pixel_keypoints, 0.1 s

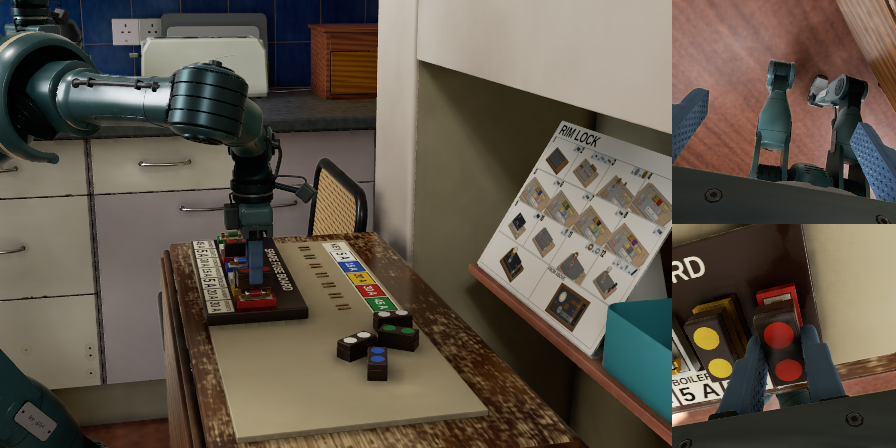R -130 78 1410, 0 96 27, 21 27 -94, 26. L -565 -254 1675, -1 96 27, 80 17 -57, 110. Base. Camera 1294, 1 -96 -27

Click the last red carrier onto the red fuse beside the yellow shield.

R417466501418572492419578510 B500500500
